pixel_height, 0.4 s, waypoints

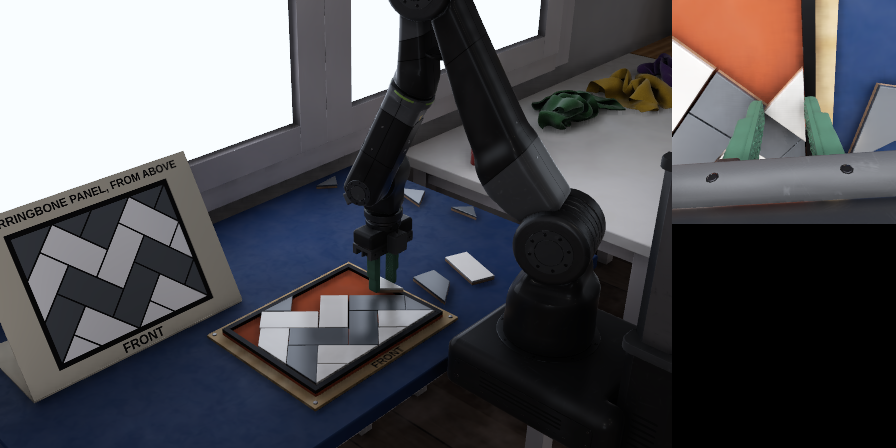R 74 859 1373, 0 100 -1, 72 0 70, 34. Base. Camera 903, -1 47 88, 100 1 0

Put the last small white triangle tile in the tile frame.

R382283036500500500495 B500500500
